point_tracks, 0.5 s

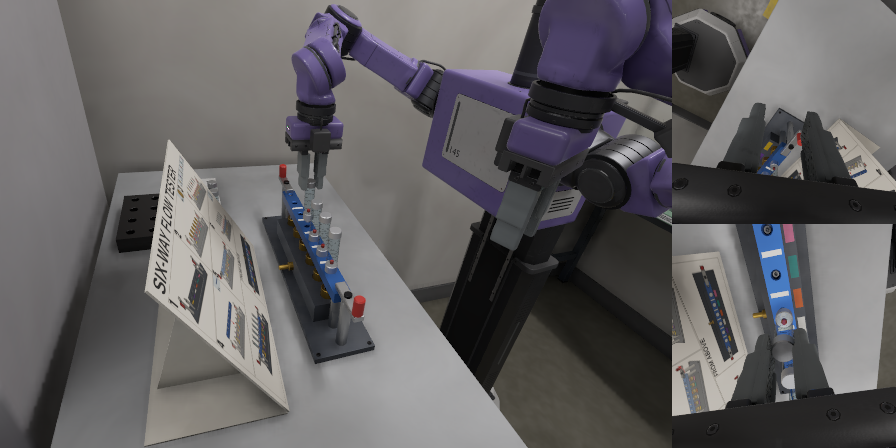R -49 -83 740, -10 84 53, 93 -11 34, 20. L 201 5 423, -9 84 53, -73 30 -61, 36. Base. Camera 534, 10 -84 -53
0: (313.9, 119.6, 0.677)
1: (299.7, 181.2, 0.733)
2: (319.5, 179.8, 0.747)
10: (558.7, 121.1, 0.360)
11: (503.5, 235.3, 0.406)
12: (525.6, 219.9, 0.440)
base: (0.000, 0.000, 0.000)

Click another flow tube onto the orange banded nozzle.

0: (312.4, 130.2, 0.685)
1: (303.3, 189.9, 0.745)
2: (313.3, 189.1, 0.752)
10: (558.6, 120.9, 0.360)
11: (503.4, 235.2, 0.406)
12: (525.5, 219.8, 0.440)
